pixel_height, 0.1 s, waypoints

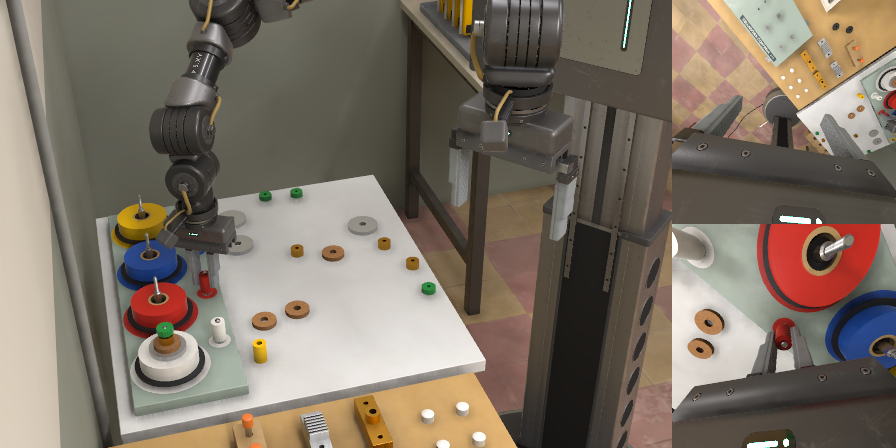R -250 989 1360, 0 100 0, -96 0 28, 20. L 173 573 903, 0 100 0, -80 0 60, 110. Base. Camera 1041, -1 54 84, 100 3 0

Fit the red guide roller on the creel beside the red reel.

R205277051500501500511 L507209468 B500500500
